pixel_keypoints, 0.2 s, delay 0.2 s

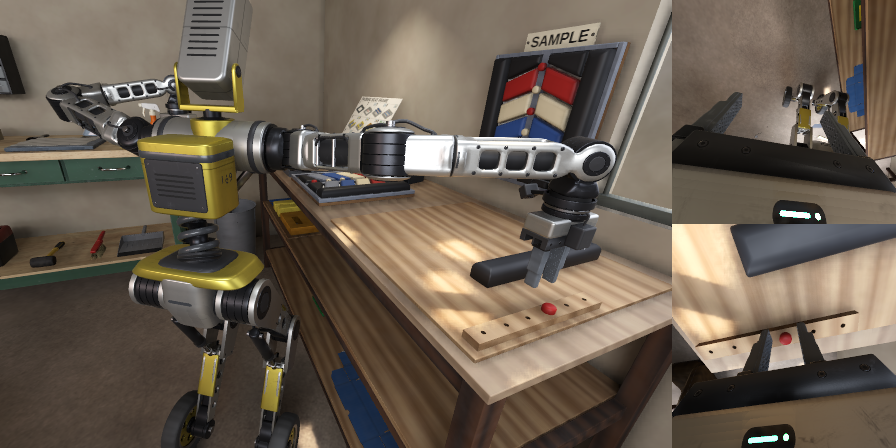R 364 94 554, -4 92 39, 92 -12 36, 36. L -538 -263 1105, -3 92 39, 98 11 -18, 110. Base. Camera 364, 3 -92 -39

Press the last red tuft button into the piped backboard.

R739503452704606454726595456 L342334500 B500500500
